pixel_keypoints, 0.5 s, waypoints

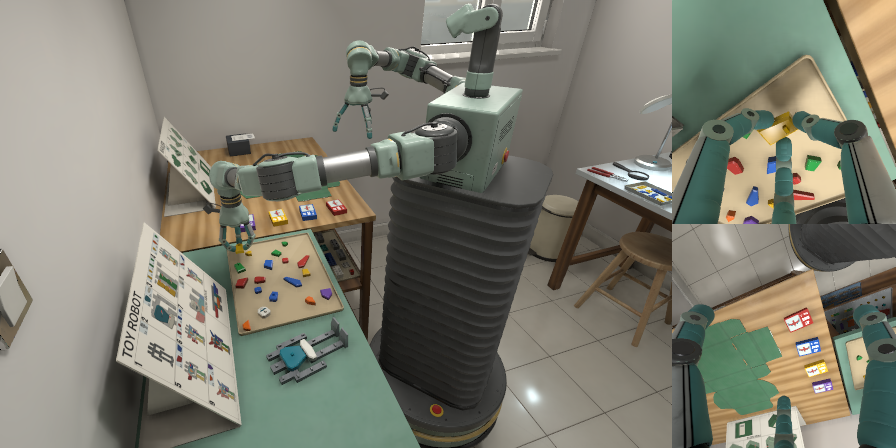R 78 -343 1358, 2 85 53, -55 45 -70, 142, tips 0 -82 147, 71 41 147, -71 41 147. L -305 65 1198, 1 85 53, -22 -52 83, 24, tips 0 19 147, 18 -10 146, -18 -10 146. Base. Camera 748, -1 -84 -54

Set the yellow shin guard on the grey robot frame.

R521305499 L421503387424553387430559402t500495498i493502498m506504497 B500500500
